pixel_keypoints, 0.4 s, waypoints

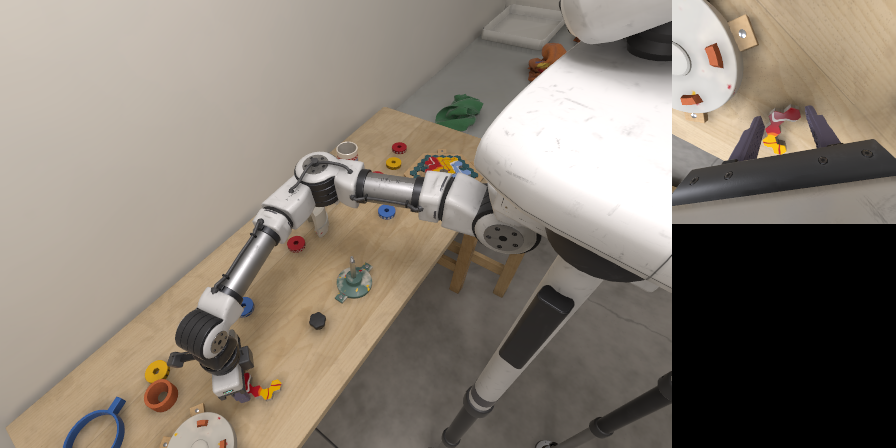R -195 326 763, 10 66 75, -27 -70 66, 58. Base. Camera 1662, -9 -65 -75

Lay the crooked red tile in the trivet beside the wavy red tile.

R389704518410763517406709516
